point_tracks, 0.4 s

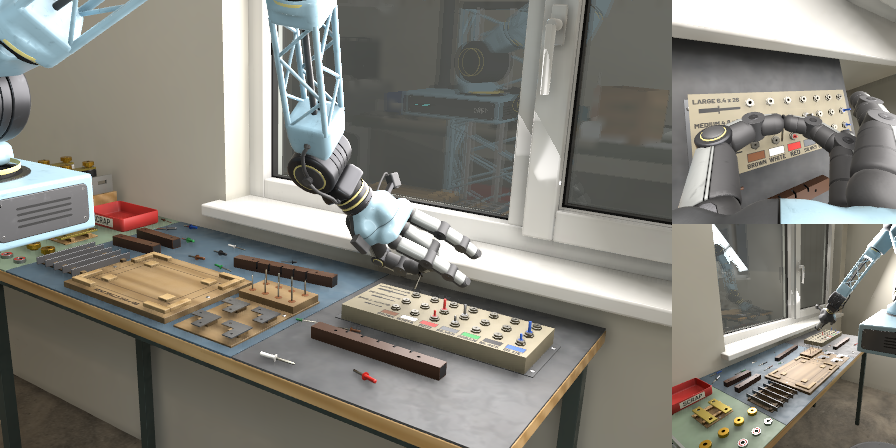R 151 80 1219, 64 65 41, 64 -15 -75, 0, tips 0 -12 157, 30 94 177, 0 8 160, -30 97 176. Camera 509, 2 -96 -27
0: (379.3, 223.8, 1.170)
1: (417.2, 269.2, 1.227)
2: (425.6, 268.0, 1.212)
3: (0.000, -0.012, 0.157)
4: (0.030, 0.094, 0.177)
5: (0.000, 0.008, 0.160)
6: (-0.030, 0.097, 0.176)

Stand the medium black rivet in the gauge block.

0: (416.0, 236.7, 1.157)
1: (467.8, 278.4, 1.188)
2: (472.4, 279.7, 1.169)
3: (0.000, -0.008, 0.155)
5: (0.000, 0.001, 0.156)
